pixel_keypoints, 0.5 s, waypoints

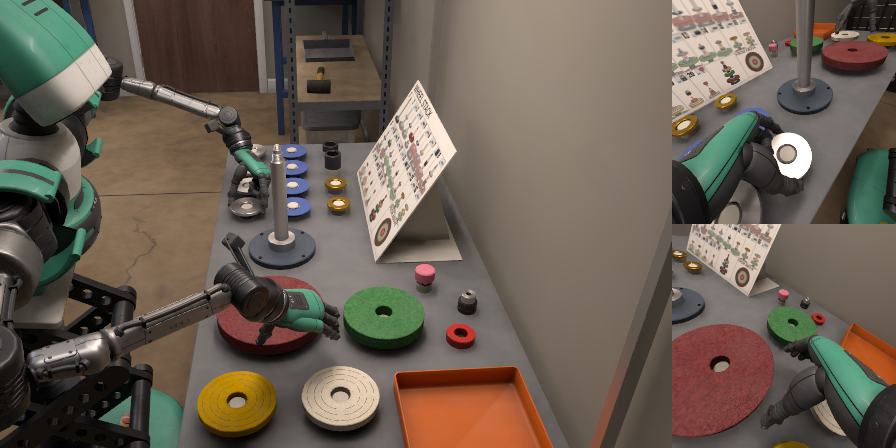R -71 180 1060, -15 63 76, 91 -21 35, 96, tips 15 -12 123, 21 106 124, 4 106 125, -13 107 122, -28 104 102. L -215 -45 1515, -21 97 10, -90 -23 36, 50, tips 15 -2 125, 15 -90 126, 6 -44 66, -10 -41 58, -21 -40 53. Base. Camera 1574, 0 -85 -53

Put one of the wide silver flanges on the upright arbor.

Rt500500500i500500500r500500500 L420375485400444483420451487t501475499i501524498m500499497r499499499l500500499 B500500500
